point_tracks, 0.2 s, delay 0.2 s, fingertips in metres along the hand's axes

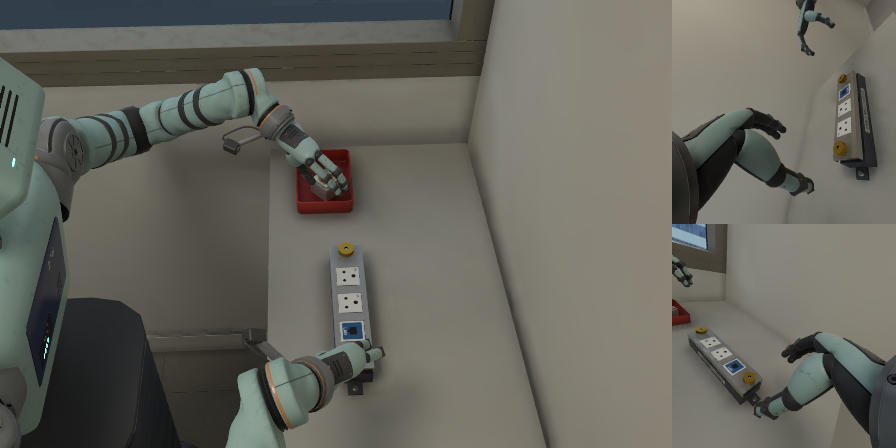R 4 188 974, -7 22 97, 93 -33 14, 70, tips 13 -2 104, 18 80 105, 4 81 105. L -20 -68 1205, 48 68 56, -58 -23 78, 70, tips 13 2 104, 18 -81 105, 3 -81 105. Base. Camera 1011, 1 -67 -74
0: (345.2, 357.0, 0.857)
1: (307.1, 371.8, 0.968)
2: (368.5, 348.3, 0.980)
3 thumb: (0.013, -0.002, 0.104)
4 index: (0.018, 0.080, 0.105)
5 middle: (0.004, 0.081, 0.105)
10: (286.3, 129.7, 1.138)
11: (308.3, 178.1, 1.240)
12: (338.5, 188.1, 1.169)
13 thumb: (0.013, 0.002, 0.104)
14 index: (0.018, -0.081, 0.105)
15 middle: (0.003, -0.081, 0.105)
base: (0.000, 0.000, 0.000)

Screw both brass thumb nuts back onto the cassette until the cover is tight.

done
